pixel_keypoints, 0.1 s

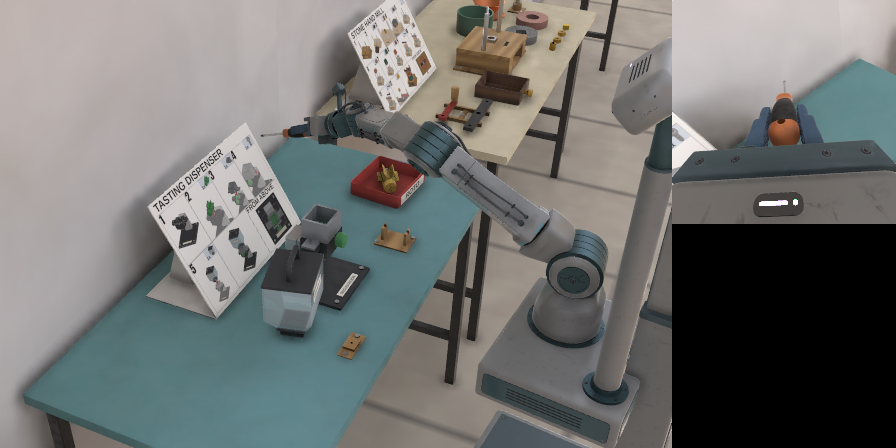R -91 -245 2320, -70 3 72, 71 -7 70, 33. Base. Camera 2092, 0 -82 -57

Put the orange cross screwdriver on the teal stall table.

R496360504458380502469373501 B500500500
